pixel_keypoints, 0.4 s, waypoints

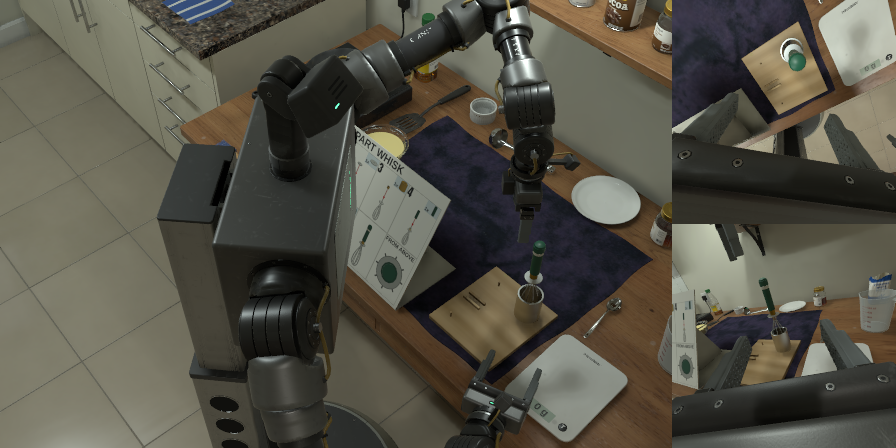R 332 267 1578, 48 -65 59, 88 33 -34, 80. L 370 -14 1685, 6 68 74, -6 74 -67, 100. Base. Camera 1570, -4 -67 -74

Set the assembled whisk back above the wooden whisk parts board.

done
